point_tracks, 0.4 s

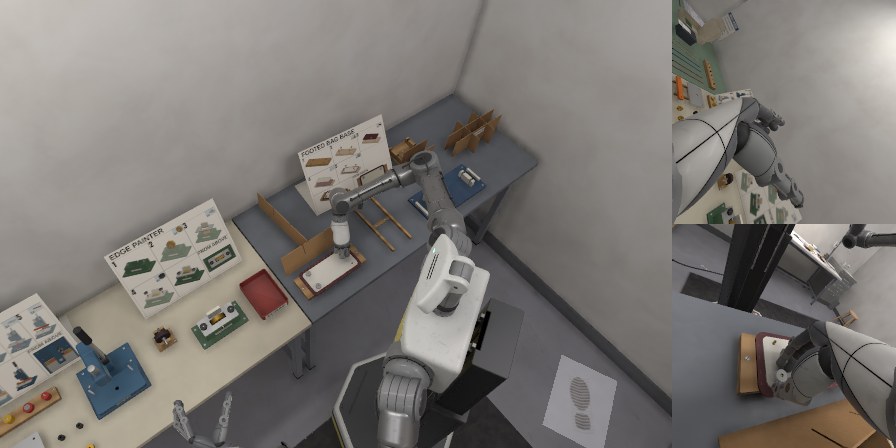R 27 104 1951, -6 54 84, 10 84 -53, 24, tips 15 30 134, 25 71 135, 7 71 135, -11 44 71. L -326 437 1188, -18 -91 38, 98 -14 12, 104, tips 9 10 133, 25 -112 135, 7 -113 135, -11 -113 131. Base. Camera 1735, 4 -54 -84
0: (344.0, 233.3, 1.850)
1: (341.1, 244.1, 1.963)
2: (342.3, 253.6, 1.939)
3: (0.015, 0.030, 0.134)
4: (0.025, 0.071, 0.135)
5: (0.007, 0.071, 0.135)
6: (-0.011, 0.044, 0.071)
10: (206.8, 453.3, 1.143)
11: (228.2, 395.6, 1.195)
12: (177.3, 405.1, 1.180)
13: (0.009, 0.010, 0.133)
14: (0.025, -0.112, 0.135)
15: (0.007, -0.113, 0.135)
16: (-0.011, -0.113, 0.131)
base: (0.000, 0.000, 0.000)

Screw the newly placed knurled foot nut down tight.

0: (343.2, 233.4, 1.849)
1: (337.0, 246.1, 1.956)
2: (345.9, 252.0, 1.943)
3: (0.015, 0.031, 0.134)
6: (-0.011, 0.044, 0.070)
10: (206.6, 453.7, 1.143)
11: (228.1, 396.0, 1.195)
12: (177.2, 405.4, 1.180)
